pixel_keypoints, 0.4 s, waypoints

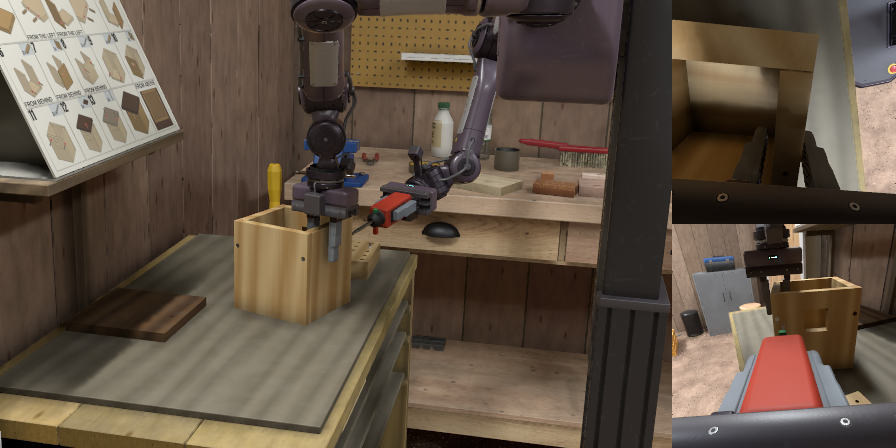R 101 -24 1831, -52 31 -79, -85 -17 49, 42. L -22 51 1618, -3 97 24, 85 15 -50, 30. Base. Camera 595, 2 -97 -26

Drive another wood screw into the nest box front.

R554387495543448512520442507 L488388489502492487471484492 B500500500
